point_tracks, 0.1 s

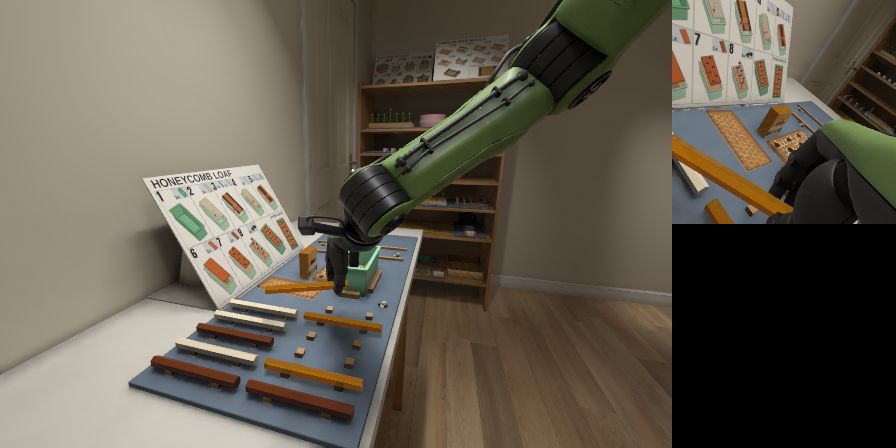R 2 103 559, -8 90 42, -13 -43 89, 9, tips 15 34 125, 24 59 126, 6 58 125, -10 42 57. Base. Camera 330, -1 -97 -25
0: (342.6, 219.5, 0.508)
1: (337.2, 286.4, 0.546)
2: (335.0, 276.5, 0.572)
3: (0.015, 0.034, 0.125)
4: (0.024, 0.059, 0.126)
5: (0.006, 0.058, 0.125)
6: (-0.010, 0.042, 0.057)
base: (0.000, 0.000, 0.000)

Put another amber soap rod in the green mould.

0: (336.1, 206.2, 0.552)
1: (331.2, 266.8, 0.596)
2: (327.8, 261.0, 0.612)
3: (0.016, 0.048, 0.120)
4: (0.023, 0.053, 0.124)
5: (0.006, 0.052, 0.123)
base: (0.000, 0.000, 0.001)
